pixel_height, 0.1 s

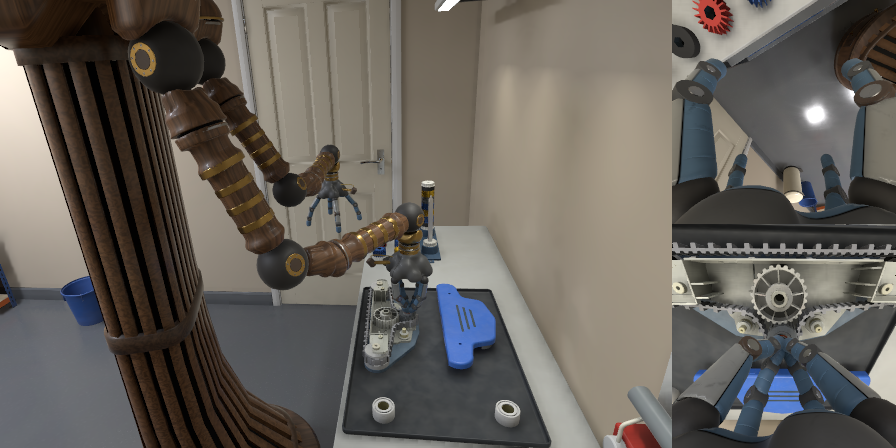R 175 691 1055, 0 100 1, 79 -1 62, 5, tips 0 -11 180, 7 2 181, -2 13 182, -10 0 180. L -47 632 1651, 0 100 0, 17 0 -99, 195, tips 0 110 179, 110 0 179, 0 -110 179, -110 0 179. Base. Camera 775, -2 37 93, 100 6 0

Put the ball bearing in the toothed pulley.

R408304083500500500512t500486500i514498502m502510498r487500499 L333219143500500500500 B500500500
